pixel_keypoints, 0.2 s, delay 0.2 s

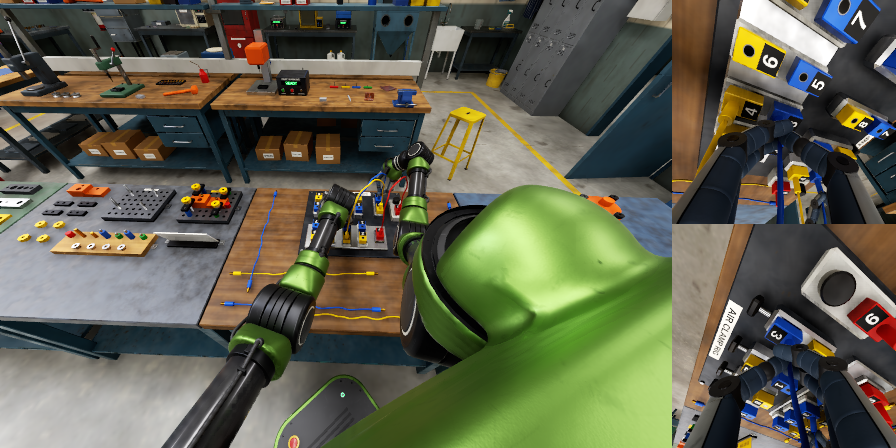R 193 -141 978, -28 67 69, 60 68 -42, 0, tips 0 -3 142, 12 -3 143, -12 4 145. L 37 -17 865, 22 48 85, -32 -79 52, 0, tips 0 3 142, 12 1 143, -12 -10 147. Base. Head -38 48. Camera 734, 0 -67 -74

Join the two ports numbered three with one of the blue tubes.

R555420508541451507544456507t500523486i500487492m500480490 L501470509507493507508499507t500477486i500513492m500526487 B500500500 E501500
